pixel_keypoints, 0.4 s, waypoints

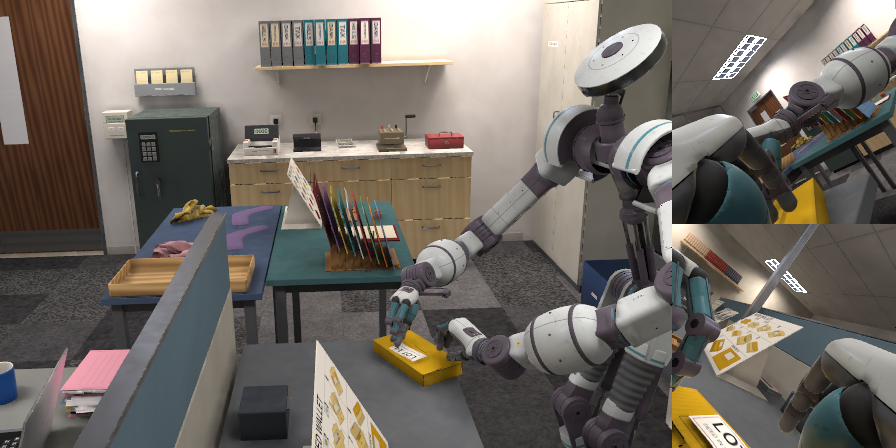R 169 317 1867, -27 90 -33, -36 -41 -84, 19, tips 17 30 153, 23 84 155, 9 54 92. L 304 341 1812, -31 56 77, 38 82 -44, 13, tips 21 -42 152, 30 -75 154, 6 -75 154. Base. Camera 1714, -3 -96 -28

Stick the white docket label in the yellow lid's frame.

R578617483571682485566675481t507492502i500500500m500500500 L630658500613697499607677501t500506502i500500500m500500500 B500500500
